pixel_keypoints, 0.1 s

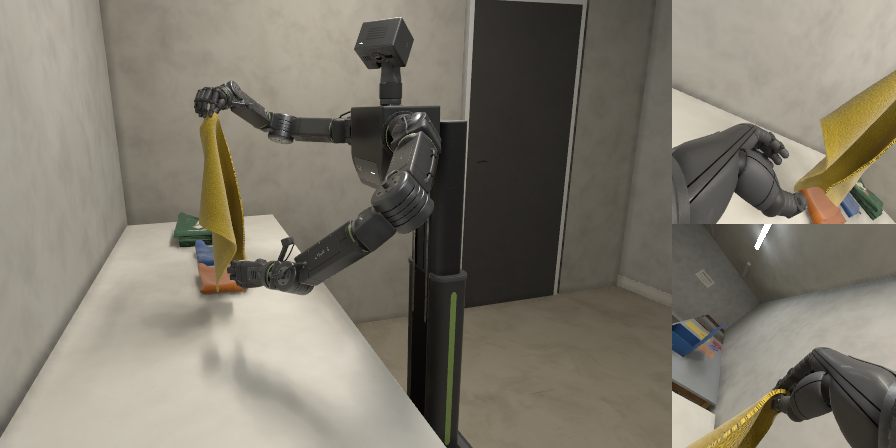R -340 -293 1250, -13 85 -51, -2 -52 -86, 0, tips 12 33 104, 18 44 106, 3 41 106, -11 38 102, -23 40 92. L -218 98 1166, -19 -8 98, 98 -7 19, 45, tips 13 -10 105, 18 -68 105, 3 -68 105, -10 -69 102, -23 -70 92. Base. Camera 1372, -2 -97 -24

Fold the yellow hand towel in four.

R383290501374340500372332500t507540473i496475486m502486491r500501500l500500500 L412568512424554510400556512t500499500i500501500m500500500r500500500l500501500
